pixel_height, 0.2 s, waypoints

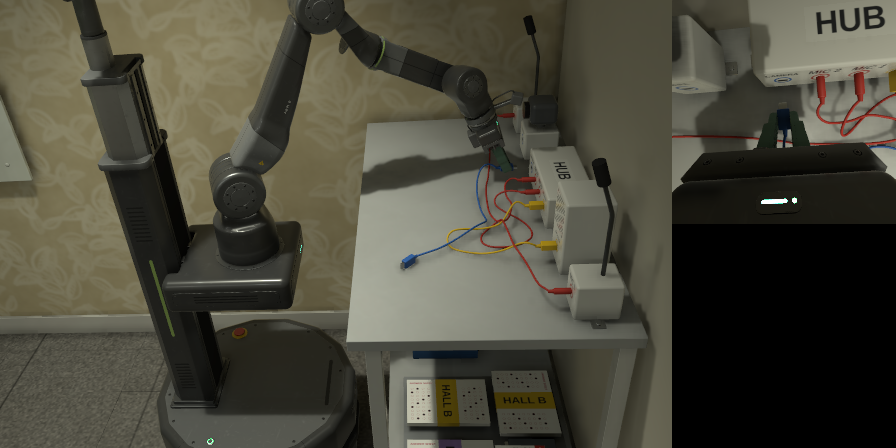R 321 793 1385, 42 91 -3, -8 0 -100, 17. Base. Camera 843, -5 55 83, 100 9 0

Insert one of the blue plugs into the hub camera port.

R514164048500500500492 B500500500
